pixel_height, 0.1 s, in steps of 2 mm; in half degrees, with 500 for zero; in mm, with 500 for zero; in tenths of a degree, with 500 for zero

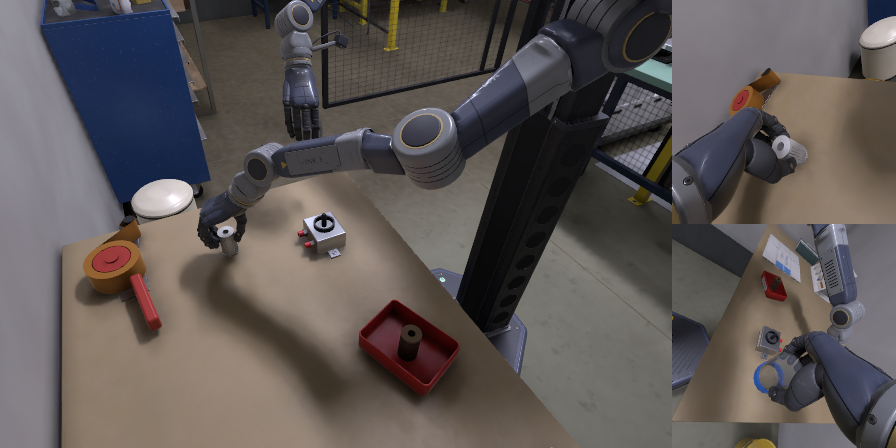R -58 498 865, 1 100 0, 15 0 -99, 48, tips 16 18 124, 22 81 126, 4 80 125, -12 73 122, -27 75 109. L -234 641 663, 0 100 0, 100 0 -9, 29, tips 15 -26 124, 21 -71 125, 4 -69 125, -12 -65 122, -27 -66 109. Base. Camera 1471, 0 67 74, 100 -1 0

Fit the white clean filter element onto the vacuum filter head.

R309130487500500500485t504540486i498474495m501485497r500500500l500500500 L226232419500500500485t501490498i499509498m500505499r500499500l500500500 B500500500
